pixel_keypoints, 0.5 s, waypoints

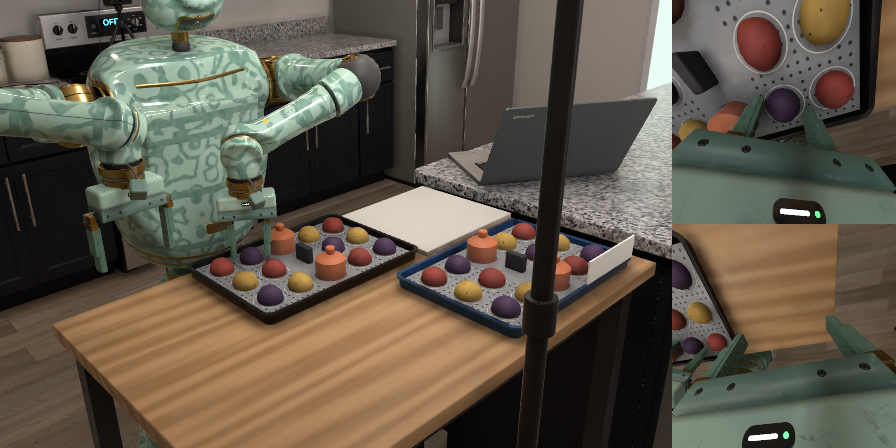R -325 45 1091, 3 92 39, -72 29 -63, 110. L -169 52 1325, 3 92 38, -99 9 -13, 55. Base. Camera 596, -3 -92 -39

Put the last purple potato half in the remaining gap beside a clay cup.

R289436500335521500263559500 L429397495409488494458482496 B500500500
